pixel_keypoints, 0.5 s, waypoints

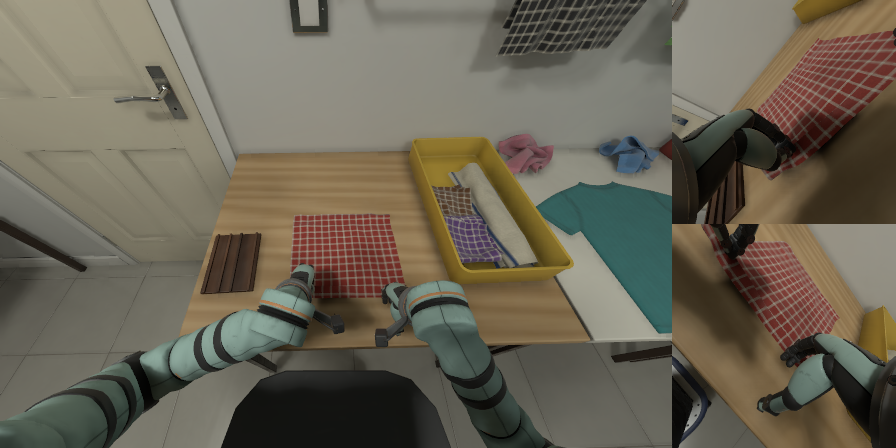R 119 192 517, 3 76 65, -14 -64 75, 58, tips 13 5 105, 18 75 105, 4 74 105. L -61 145 540, 0 55 84, 0 84 -55, 0, tips 12 -42 101, 18 -43 104, 3 -46 104. Base. Head 0 46. Camera 551, 0 -59 -80

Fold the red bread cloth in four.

Rt500500500i500499500m500500500 L464564487470603490472590490t506480487i499517491m501510495 B500500500
